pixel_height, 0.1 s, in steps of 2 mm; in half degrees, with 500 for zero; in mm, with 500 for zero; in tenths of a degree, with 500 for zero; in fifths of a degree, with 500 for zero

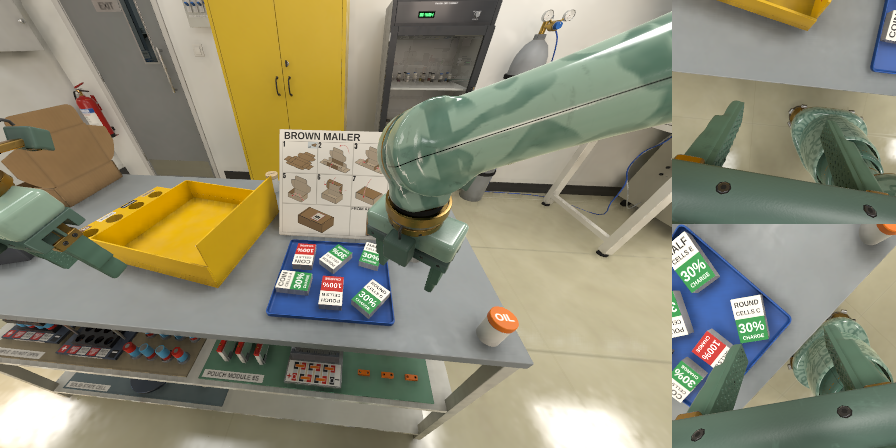R 112 281 232, 14 98 14, 75 -1 -66, 70. L -333 230 201, 4 98 21, 98 0 -20, 70. Base. Head 6 39. Camera 1304, 0 63 78, 100 0 0

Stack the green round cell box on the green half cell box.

R378278494501502500497 L087262537500500500500 E499500
